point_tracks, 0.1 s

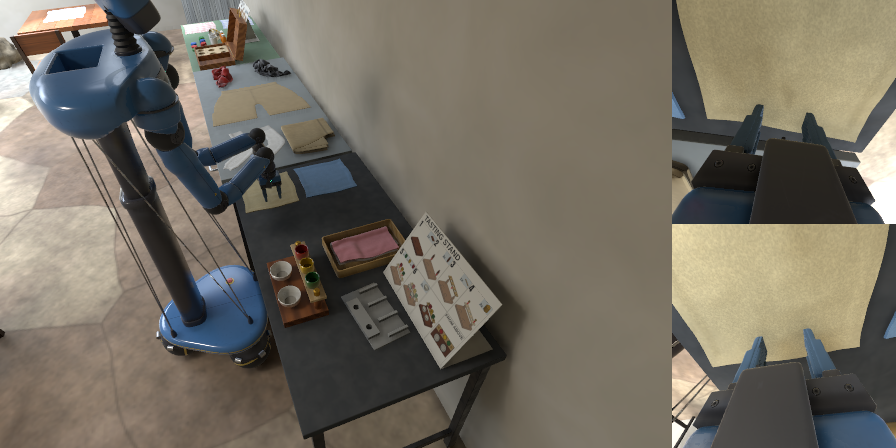R -293 -126 1861, 3 73 68, 94 -25 22, 55. L -351 -236 1981, 3 73 68, -94 25 -22, 57. Base. Camera 2015, -3 -73 -68
0: (267.9, 174.6, 1.779)
1: (263.8, 197.6, 1.853)
2: (279.6, 193.8, 1.869)
10: (259.9, 154.6, 1.899)
11: (256.1, 176.9, 1.973)
12: (271.5, 173.5, 1.990)
base: (0.000, 0.000, 0.000)

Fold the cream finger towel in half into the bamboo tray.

0: (267.9, 176.2, 1.784)
1: (263.9, 199.0, 1.858)
2: (279.5, 195.2, 1.874)
10: (259.9, 156.2, 1.905)
11: (256.0, 178.4, 1.978)
12: (271.4, 174.9, 1.995)
